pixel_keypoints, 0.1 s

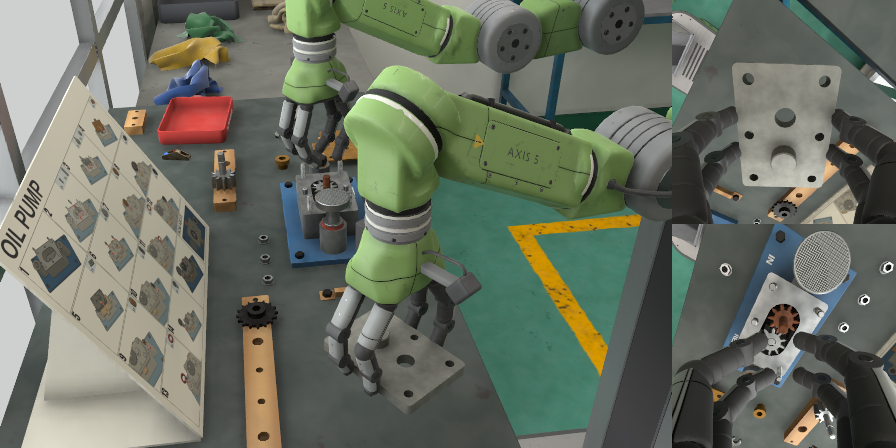R -27 -108 1057, 2 84 55, -79 34 -50, 21, tips 18 -21 146, 18 16 146, -18 16 146, -18 -16 146. L 58 128 720, 2 84 54, -74 37 -56, 78, tips 19 47 147, 18 -46 147, -18 -46 147, -18 47 147. Base. Camera 606, -2 -84 -54

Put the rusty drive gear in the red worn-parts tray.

R479277500491386498471397500t500501500i500502501m500503501r500498501 L559540499527713505583655494t500476497i500538493m500542491r500456490 B500500500
